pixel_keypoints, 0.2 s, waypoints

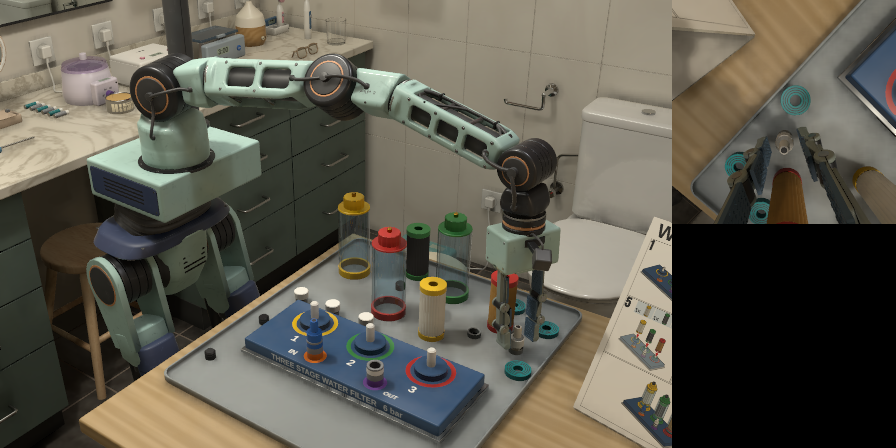R 290 169 1271, 5 91 41, -92 19 -33, 39. Base. Camera 794, -2 -88 -47

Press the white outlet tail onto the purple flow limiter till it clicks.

R683560501
